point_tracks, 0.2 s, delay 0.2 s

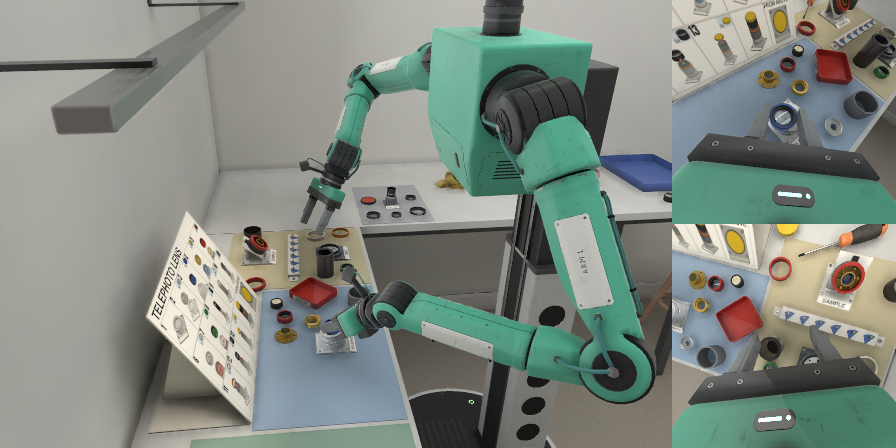R -66 2 1423, -41 90 16, -51 -37 77, 73. L -6 217 1134, -58 30 76, 69 -33 65, 39. Base. Camera 776, -1 -90 -44
0: (328.7, 184.0, 1.404)
1: (319.2, 230.2, 1.387)
2: (303.1, 217.6, 1.459)
10: (366.4, 312.2, 1.043)
11: (341.5, 315.8, 1.153)
12: (323.0, 327.8, 1.115)
base: (0.000, 0.000, 0.000)

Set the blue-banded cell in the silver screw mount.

0: (328.6, 184.0, 1.405)
1: (319.2, 230.1, 1.388)
2: (303.0, 217.6, 1.460)
10: (364.4, 311.3, 1.070)
11: (338.9, 315.9, 1.177)
12: (323.9, 325.6, 1.146)
